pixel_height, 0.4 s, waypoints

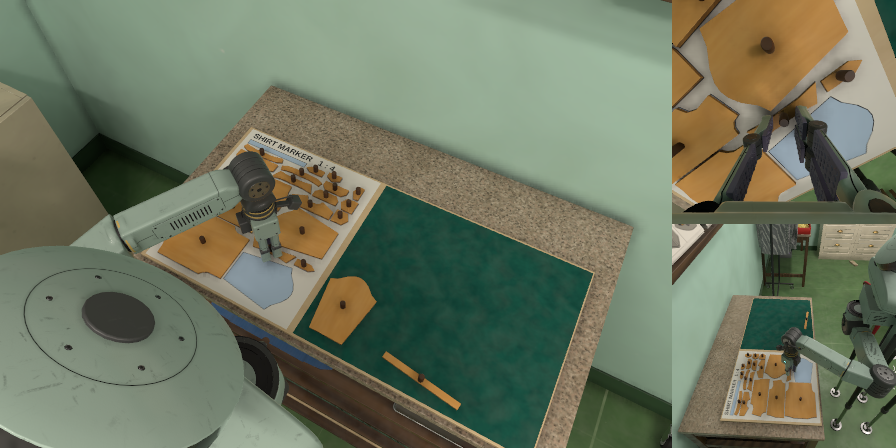R -167 1004 604, 0 100 0, 39 0 -92, 28. Base. Camera 1042, -1 84 55, 100 2 0

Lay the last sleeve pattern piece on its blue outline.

R268241062500500500500 B500500500
